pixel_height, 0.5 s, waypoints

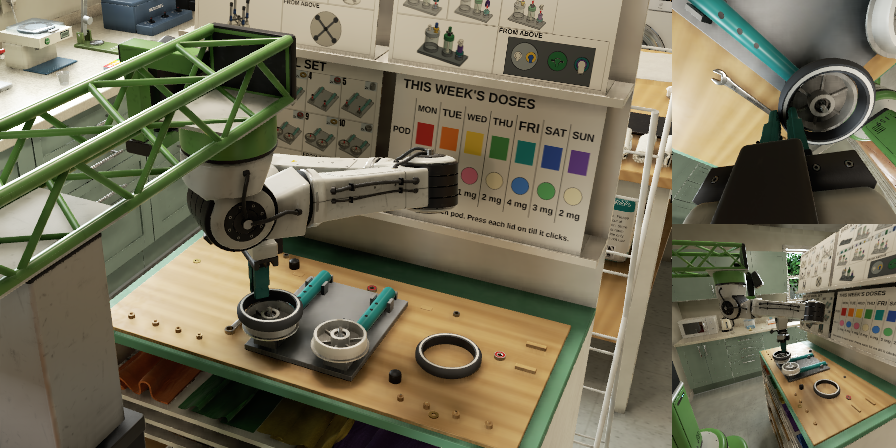R -142 951 1505, 0 100 0, 41 0 -91, 13. Base. Camera 1059, 0 47 88, 100 -1 0

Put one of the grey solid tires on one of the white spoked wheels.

R259292097500500500487 B500500500
